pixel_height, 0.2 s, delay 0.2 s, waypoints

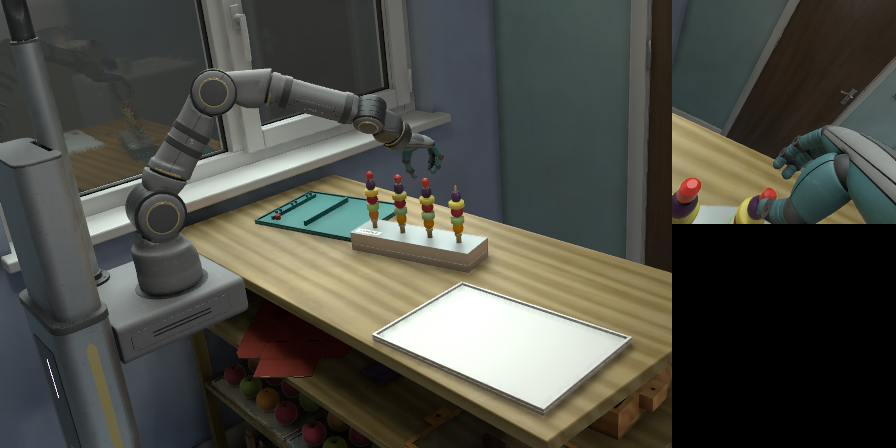R 126 539 1616, 5 96 26, 93 -14 34, 31, tips 12 18 104, 20 62 105, 5 61 105. Base. Camera 746, -5 37 93, 99 12 0

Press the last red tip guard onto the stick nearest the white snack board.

R393153232500500500502t500499500i500500500m500501500 B500501500
